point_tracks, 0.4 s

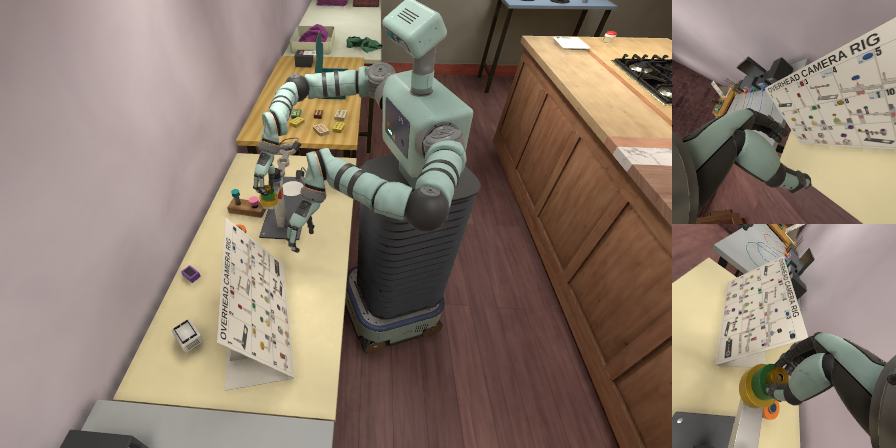R -221 -117 1155, 1 71 71, -50 62 -61, 21, tips 13 22 104, 19 55 105, 3 56 106. L -88 39 949, 8 73 67, 56 -59 58, 59, tips 13 -3 105, 18 -75 105, 3 -75 106. Base. Camera 1762, -1 -71 -70
0: (260.2, 155.5, 1.070)
1: (270.2, 183.3, 1.167)
2: (262.3, 190.4, 1.142)
3: (0.013, 0.022, 0.104)
4: (0.019, 0.055, 0.105)
5: (0.003, 0.056, 0.106)
10: (294.9, 202.9, 0.868)
11: (310.8, 228.9, 0.972)
12: (292.5, 247.3, 0.926)
13: (0.013, -0.003, 0.105)
14: (0.018, -0.075, 0.105)
15: (0.003, -0.075, 0.106)
base: (0.000, 0.000, 0.000)

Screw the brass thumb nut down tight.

0: (259.9, 155.5, 1.070)
1: (271.9, 186.1, 1.157)
2: (259.6, 187.9, 1.151)
3: (0.014, 0.021, 0.104)
4: (0.019, 0.057, 0.105)
5: (0.003, 0.057, 0.106)
10: (295.0, 202.6, 0.869)
11: (310.9, 228.7, 0.973)
12: (292.5, 247.2, 0.926)
